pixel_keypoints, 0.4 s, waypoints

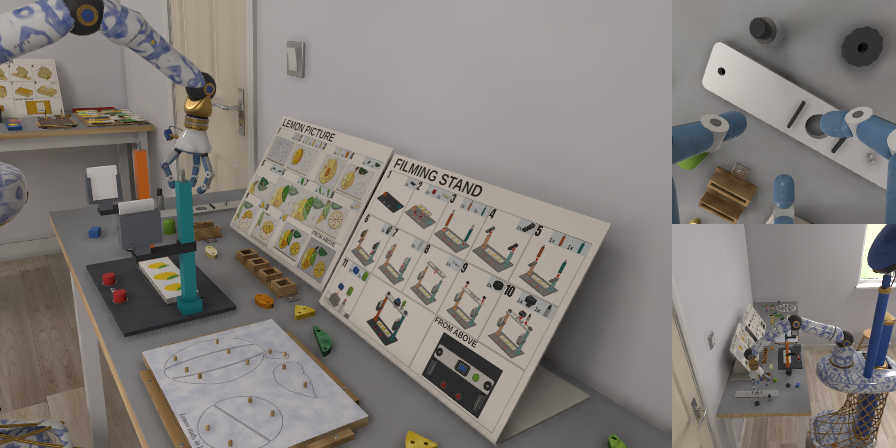R -378 -97 1438, -18 95 24, 85 3 53, 63, tips 0 -40 141, 34 20 142, -34 20 142. Base. Camera 476, 4 -94 -33

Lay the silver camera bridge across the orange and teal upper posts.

R360379507337447506371449509t500500500i500500500m500500500 B500500500
